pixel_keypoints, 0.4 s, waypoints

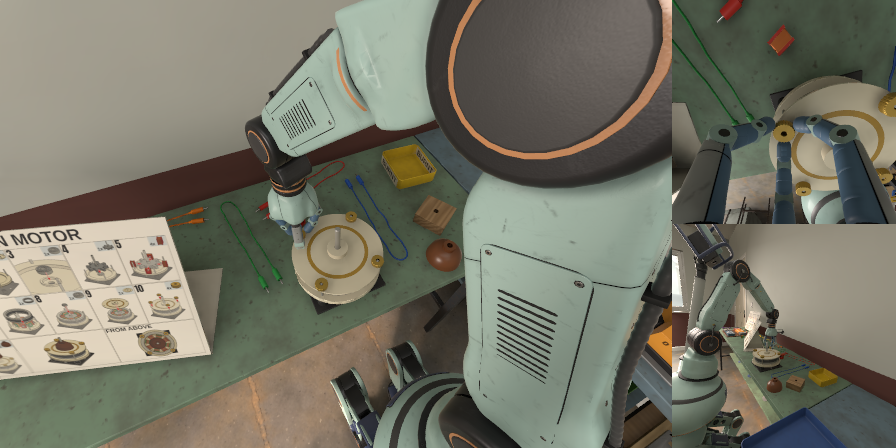R -79 19 615, 1 58 81, 93 29 -21, 25, tips 0 -20 147, 18 10 147, -18 10 146. Base. Head -25 55. Camera 623, 0 -57 -82

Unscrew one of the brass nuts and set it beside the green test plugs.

R455458499456511494469513504t500504499i495497500m502499500 B500500500 E499500
